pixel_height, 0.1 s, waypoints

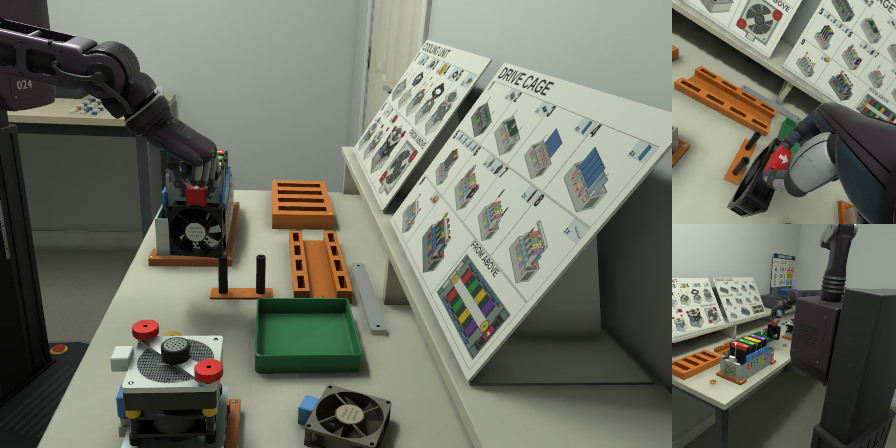R -187 274 790, 1 99 16, 100 -1 -2, 13, tips 13 21 104, 12 56 105, 5 37 54, -8 34 49, -18 34 44. Base. Camera 458, 2 37 93, 100 -6 0

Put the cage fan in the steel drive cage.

R192167196501493501487t502519494i503482494m500501498r500501498l500500500 B500500500
